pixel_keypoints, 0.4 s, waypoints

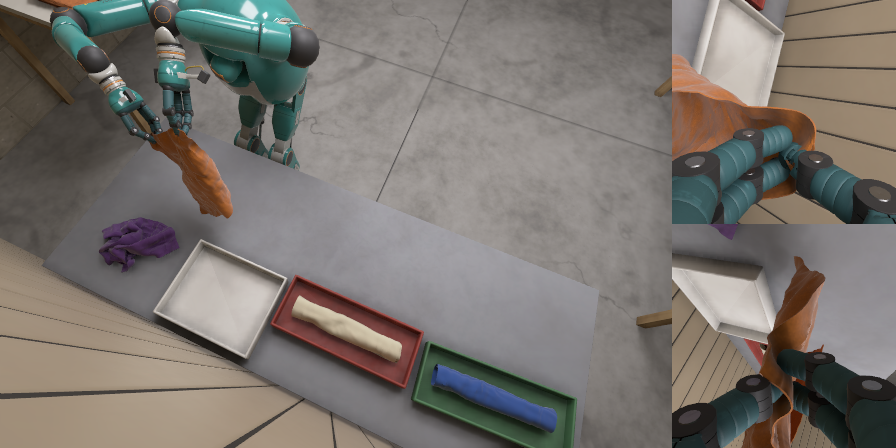R -536 -253 1025, 49 79 37, 45 -59 67, 0, tips 0 -5 146, 12 4 148, -12 5 147. L -375 -227 836, -1 96 26, -6 26 -96, 0, tips 0 5 146, 12 -3 147, -12 -3 148. Base. Camera 1116, 2 -42 -91

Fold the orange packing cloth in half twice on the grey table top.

R278296481298360485304358486t500515493i500487494m500488494 L342281511341360515345360514t500485493i500512494m500513494 B500500500
